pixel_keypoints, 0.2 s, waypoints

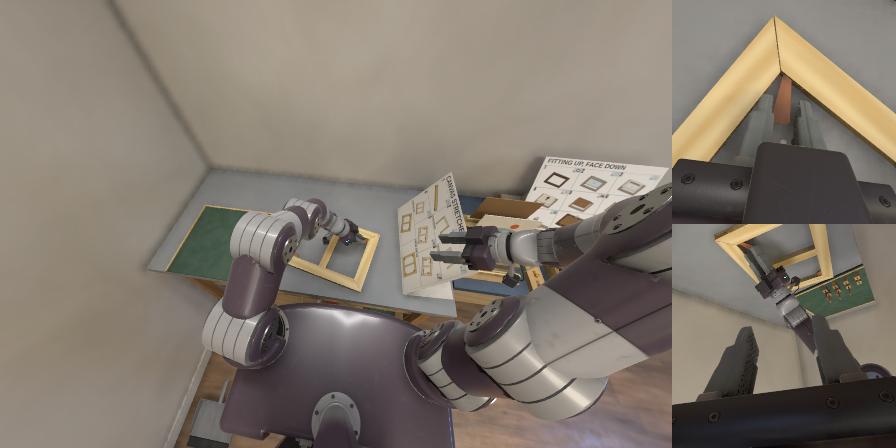R 272 60 581, -58 8 81, -57 68 -47, 52. L 103 69 977, 61 38 70, 12 82 -55, 22. Base. Camera 882, 0 -56 -83

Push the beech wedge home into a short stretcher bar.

R656534500608519500598548500 L506505490523526491521514492 B500500500
